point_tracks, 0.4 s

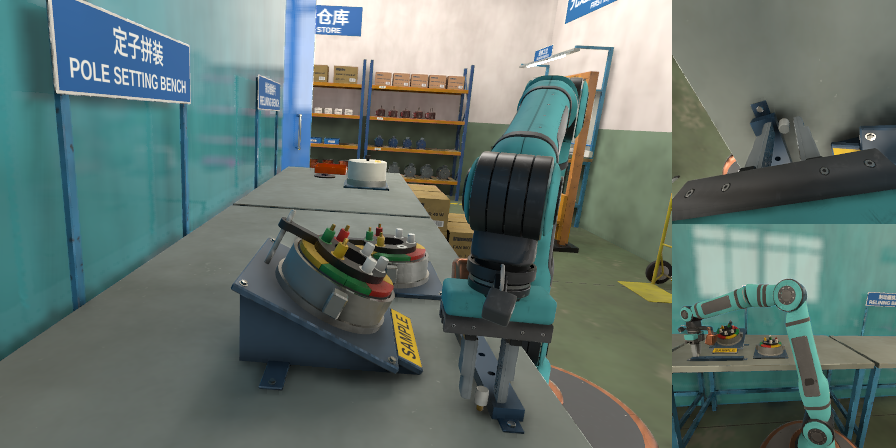R 169 187 512, -5 97 23, -99 -8 10, 28. Base. Camera 321, 6 -97 -23
0: (496.7, 287.8, 0.484)
1: (503.8, 388.5, 0.509)
2: (460.8, 383.5, 0.514)
base: (0.000, 0.000, 0.000)

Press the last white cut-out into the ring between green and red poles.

0: (497.7, 279.5, 0.482)
1: (492.1, 379.4, 0.509)
2: (474.1, 377.4, 0.511)
